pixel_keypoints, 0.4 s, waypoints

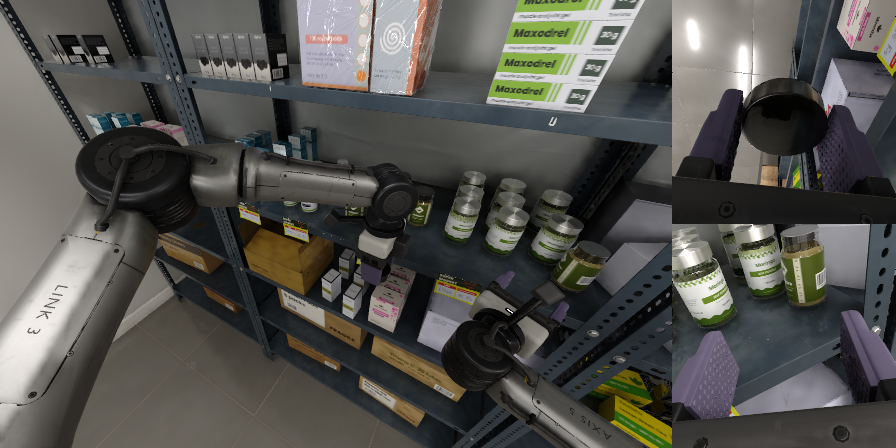R 337 126 435, 82 -35 46, 58 49 -65, 72. L 85 86 506, 0 80 60, 54 -51 67, 54. Base. Head 32 37. Camera 1658, 0 -80 -60

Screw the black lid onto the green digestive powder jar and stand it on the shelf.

R701601691711546646762591656 L548491499547549489534576510 B500500500
